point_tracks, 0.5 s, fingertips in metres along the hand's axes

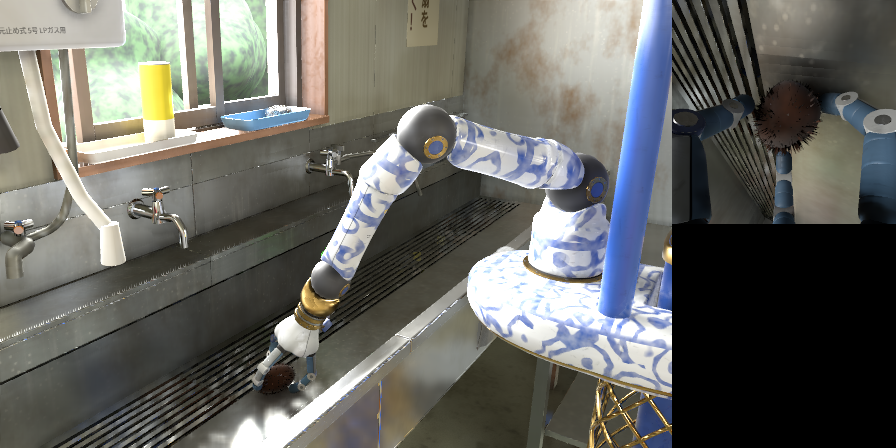R -123 307 1247, -45 81 37, 34 54 -77, 71, tips 0 -39 147, 37 22 147, -42 24 147. Camera 716, 0 -95 -31
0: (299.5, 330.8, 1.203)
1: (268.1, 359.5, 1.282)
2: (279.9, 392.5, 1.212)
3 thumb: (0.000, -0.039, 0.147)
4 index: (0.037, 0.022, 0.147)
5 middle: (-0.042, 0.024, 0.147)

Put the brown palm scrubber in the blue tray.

0: (302.7, 311.0, 1.188)
1: (272.0, 344.8, 1.259)
2: (281.3, 369.7, 1.205)
3 thumb: (0.000, -0.027, 0.144)
4 index: (0.020, 0.011, 0.143)
5 middle: (-0.025, 0.014, 0.144)
